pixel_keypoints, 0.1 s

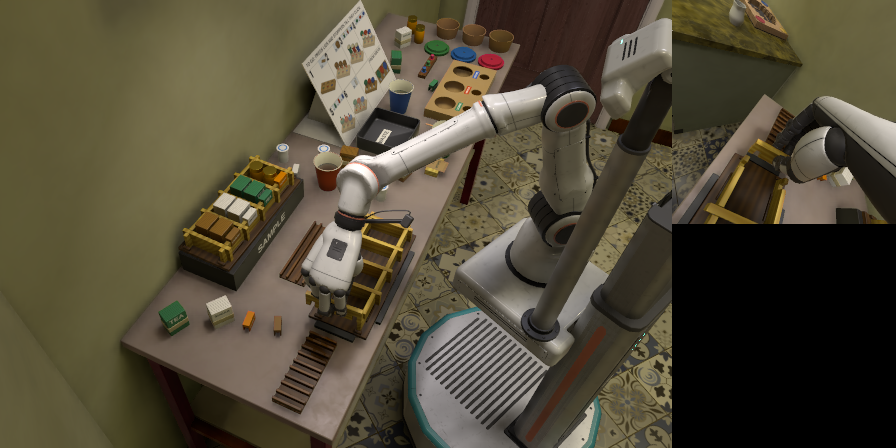R 8 178 1281, -3 67 74, -43 67 -61, 4, tips 21 53 177, 34 77 179, 9 79 178, -14 58 82, -31 58 74. Base. Camera 1188, 1 -67 -75

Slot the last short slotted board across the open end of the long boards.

R510559510510603508507612511t504529489i496484494m499487494r499501498l500500498 B500500500
